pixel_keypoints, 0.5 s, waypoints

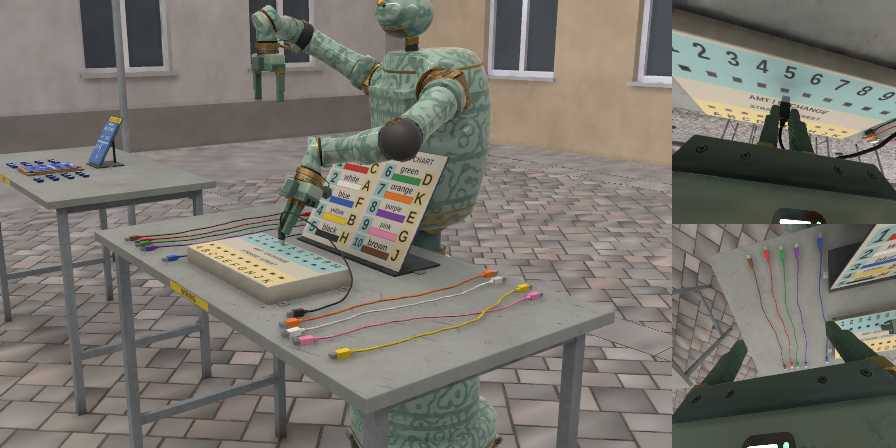R -194 -369 2147, 0 97 24, 60 19 -78, 110. L -126 11 1806, -42 90 -10, 59 18 -79, 14. Base. Camera 1395, -1 -97 -24

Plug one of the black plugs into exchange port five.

R432246500 L468443501450510504445507498 B500500500
